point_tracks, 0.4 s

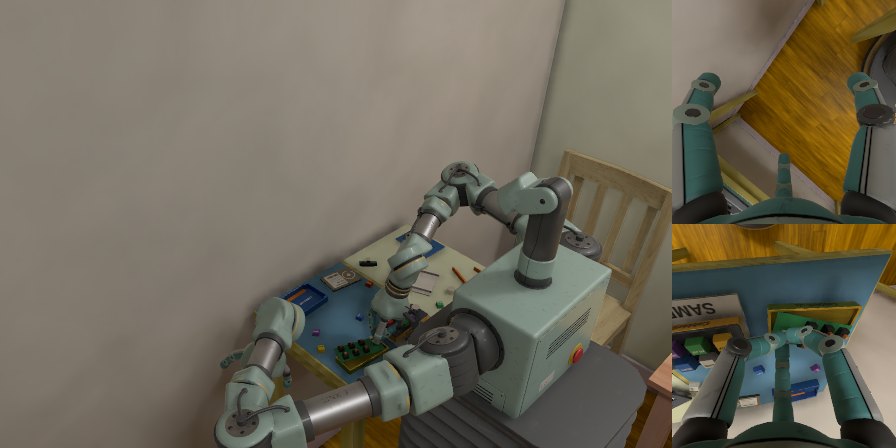R 106 279 1675, -25 80 54, -95 -10 -29, 2, tips 0 -5 145, 10 5 147, -10 3 146. L -181 354 1445, -31 71 63, 88 -4 48, 142, tips 0 82 147, 71 -41 147, -71 -41 147. Base. Camera 1211, 2 -83 -56
0: (391.8, 299.3, 1.610)
1: (381.5, 335.3, 1.678)
2: (373.2, 334.8, 1.671)
3: (0.000, -0.005, 0.145)
4: (0.010, 0.005, 0.147)
5: (-0.010, 0.003, 0.146)
10: (264.6, 355.0, 1.369)
11: (285.4, 381.8, 1.484)
12: (214.6, 393.6, 1.407)
13: (0.000, 0.082, 0.147)
14: (0.071, -0.041, 0.147)
15: (-0.071, -0.041, 0.147)
base: (0.000, 0.000, 0.000)

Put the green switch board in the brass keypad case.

0: (387.5, 297.1, 1.605)
1: (384.2, 334.5, 1.673)
2: (368.6, 332.4, 1.669)
3: (0.000, -0.016, 0.146)
4: (0.016, 0.009, 0.146)
5: (-0.016, 0.009, 0.146)
10: (264.6, 354.9, 1.369)
11: (285.4, 381.7, 1.484)
12: (214.6, 393.5, 1.407)
